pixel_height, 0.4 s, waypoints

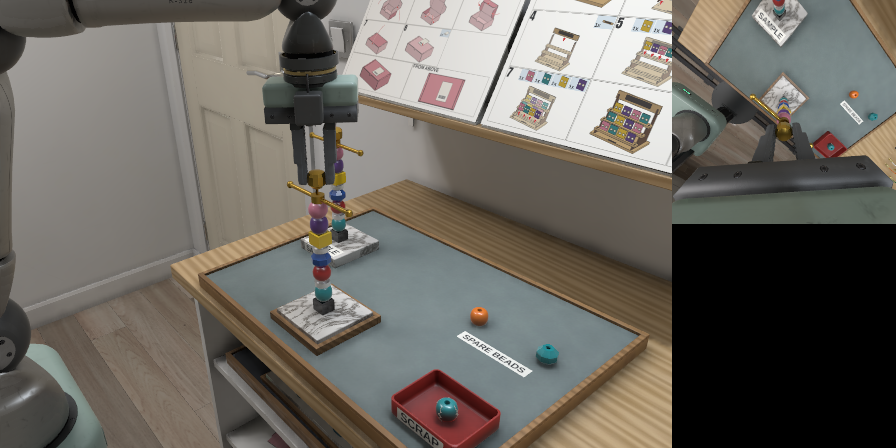R -37 277 705, 0 100 0, 100 0 -6, 24. Camera 525, -2 44 90, 100 4 0

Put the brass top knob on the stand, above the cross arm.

R316179240500500500476
